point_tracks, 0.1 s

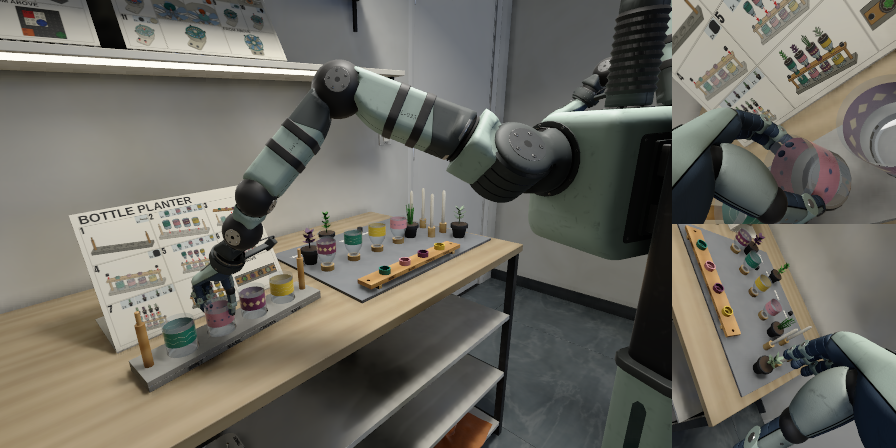R 616 -225 964, 5 96 28, -91 -7 40, 81, tips 13 -10 103, 18 89 104, 3 90 105, -11 90 102. L -241 171 707, 5 96 27, 92 6 -38, 50, tips 13 -7 105, 20 -69 105, 5 -69 105, -8 -36 47. Base. Camera 1218, -5 -96 -28
0: (562.0, 96.7, 0.930)
1: (577.7, 141.9, 0.943)
2: (535.5, 142.8, 0.984)
3: (0.013, -0.010, 0.103)
4: (0.018, 0.089, 0.104)
5: (0.003, 0.090, 0.105)
6: (-0.011, 0.090, 0.102)
10: (208.4, 251.4, 0.674)
11: (231.0, 309.1, 0.694)
12: (204.0, 303.9, 0.720)
13: (0.013, -0.007, 0.105)
14: (0.020, -0.069, 0.105)
15: (0.005, -0.069, 0.105)
16: (-0.008, -0.036, 0.047)
base: (0.000, 0.000, 0.000)

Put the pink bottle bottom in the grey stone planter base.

0: (561.9, 96.7, 0.930)
1: (577.6, 142.0, 0.944)
2: (535.4, 142.8, 0.984)
10: (208.4, 251.2, 0.674)
11: (231.1, 308.9, 0.694)
12: (203.9, 303.7, 0.720)
14: (0.020, -0.069, 0.106)
15: (0.005, -0.070, 0.105)
